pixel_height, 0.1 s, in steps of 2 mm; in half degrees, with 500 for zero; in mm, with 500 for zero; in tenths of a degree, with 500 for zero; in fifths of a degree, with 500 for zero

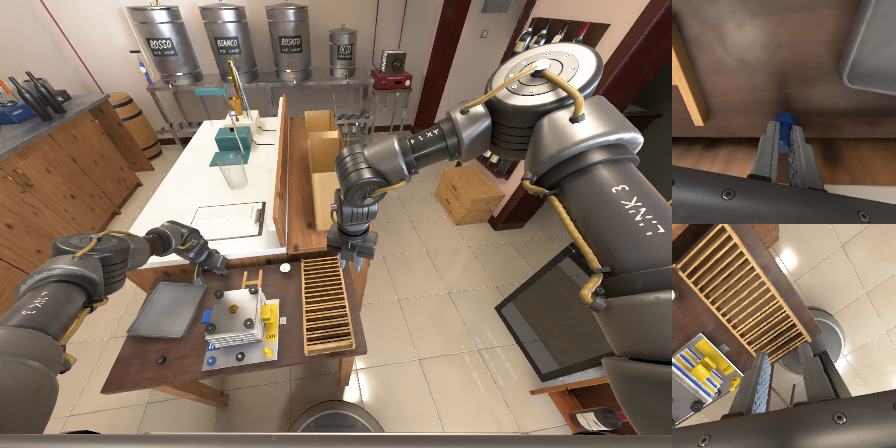R 37 498 334, 0 100 0, 97 0 -26, 30. L -454 768 484, 3 98 20, -99 0 13, 11. Base. Head 0 46. Camera 1619, 0 72 70, 100 0 0

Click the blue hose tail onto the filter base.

R349264561 L219269431500500500489 B500500500 E500500
